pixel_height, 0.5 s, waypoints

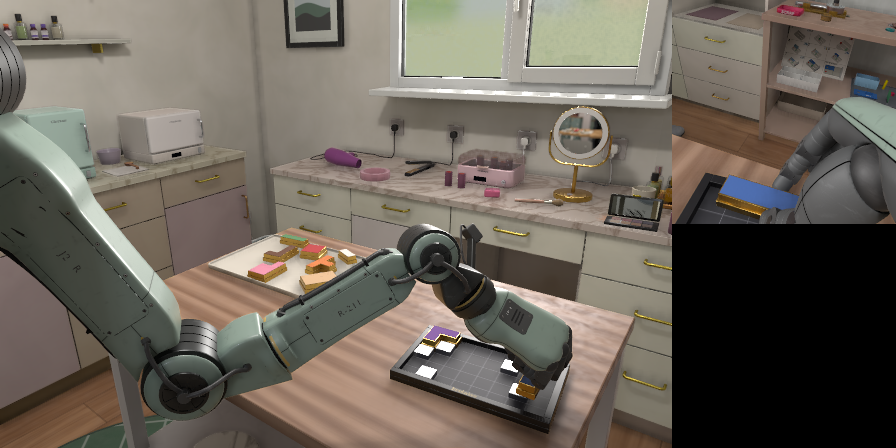R 283 459 639, 28 88 37, 78 1 -62, 7, tips 21 37 149, 22 73 151, 8 54 76, -13 52 67. Base. Camera 520, -1 33 94, 100 3 0

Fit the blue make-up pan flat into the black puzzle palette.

R541370057499500499493t502516495i502484495m500500500r500500500 B500500500
